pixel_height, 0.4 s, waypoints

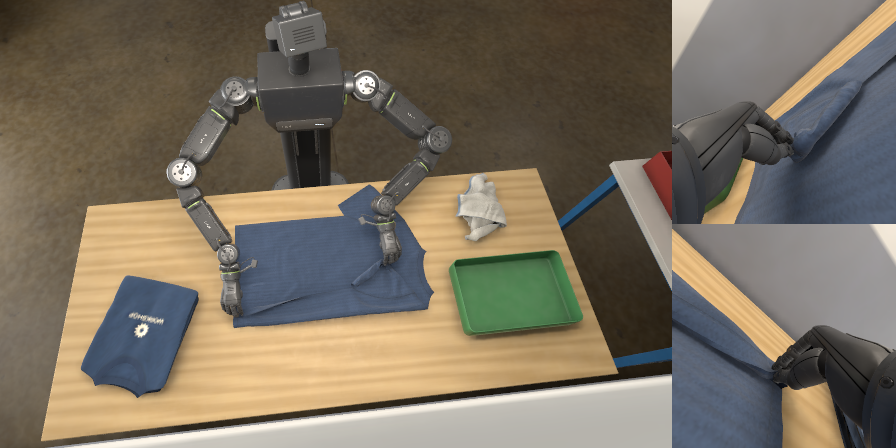R -309 1291 302, 4 89 -45, 9 -46 -89, 0, tips 11 33 105, 19 42 105, 5 43 106, -11 38 102, -23 40 92. L 192 1274 478, 8 93 -37, -19 37 91, 0, tips 11 -36 104, 19 -44 106, 3 -37 104, -11 -38 102, -24 -40 92. Base. Camera 1320, 1 90 44, 100 -1 0

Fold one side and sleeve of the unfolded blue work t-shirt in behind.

R239309024494500499500t508540475i496477487m499487493r500500500l500500500 L384257027494495499500t508465477i496525487m501507496r500500500l500500500
